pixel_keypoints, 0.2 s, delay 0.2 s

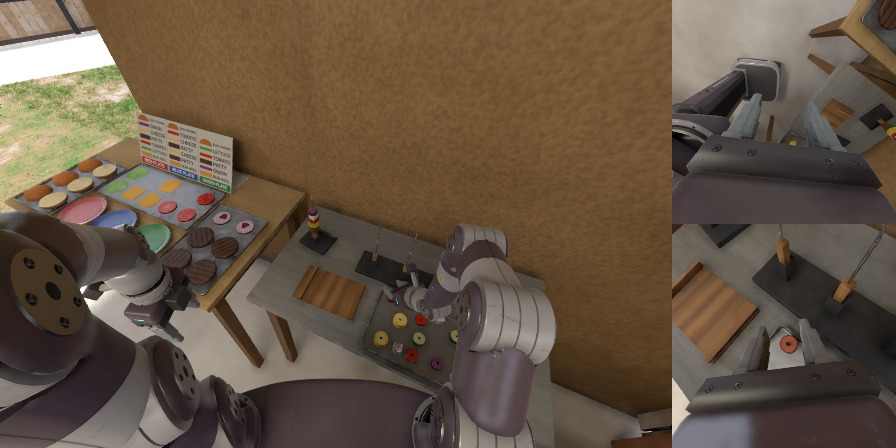R 197 219 920, -29 1 96, 91 -31 28, 43. L -308 192 538, 0 68 73, 10 -73 68, 60. Base. Camera 907, 0 -68 -73

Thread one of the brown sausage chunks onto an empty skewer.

R574610513 L318595500 B500500500
